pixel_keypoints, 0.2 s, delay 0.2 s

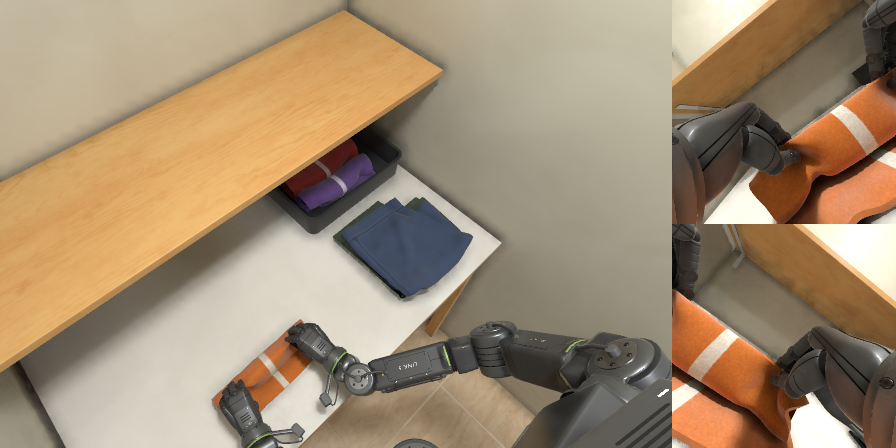R -109 276 1030, -63 4 78, -49 -80 -35, 3, tips 14 28 103, 18 43 106, 2 44 108, -11 39 102, -23 40 92. L -217 365 965, -38 -15 91, 41 86 31, 5, tips 16 -25 104, 18 -43 106, 3 -41 107, -11 -40 103, -23 -40 92. Base. Camera 1078, 3 -55 -83

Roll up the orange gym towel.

R494702497464690495462683498t505538477i496474485m503482489r500500500l500500500 L424805498415762497411753498t503459476i497526484m502515491r500502499l500500500 B500500500
